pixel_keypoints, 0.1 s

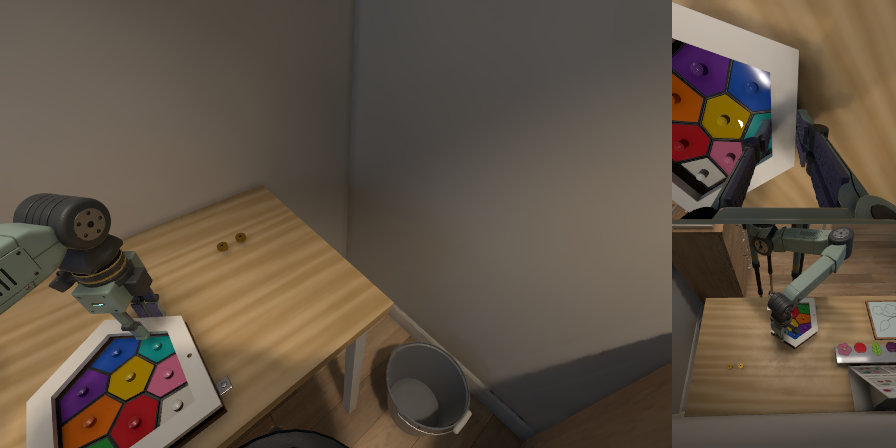R -355 182 525, -3 76 65, -6 -65 75, 30. Base. Camera 532, 0 -75 -66

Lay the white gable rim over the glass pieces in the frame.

R281589514308660524316636499 B500500500
